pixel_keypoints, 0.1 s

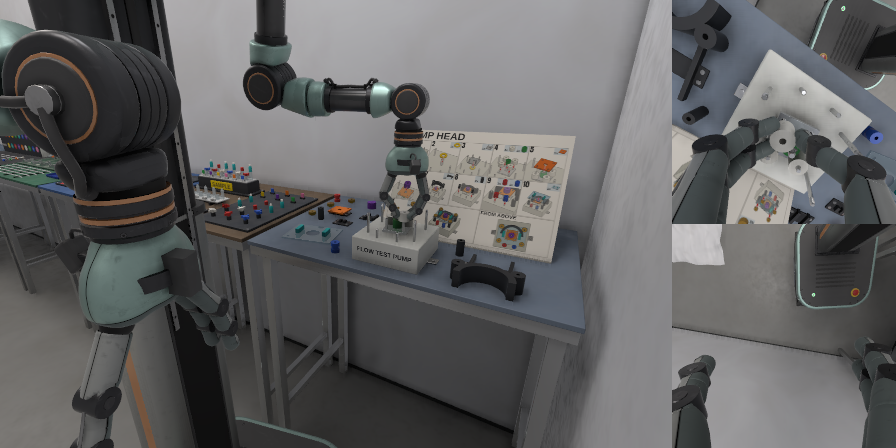R -142 140 305, 1 94 35, 30 -34 89, 126, tips 0 -75 146, 12 74 147, -12 74 147. L 153 -27 794, 1 93 36, -100 1 2, 13, tips 0 17 144, 12 -12 146, -12 -15 146. Base. Camera 374, -2 -94 -35

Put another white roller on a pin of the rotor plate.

L570402500562482500571481501t500492497i500507498m500507498 B500500500
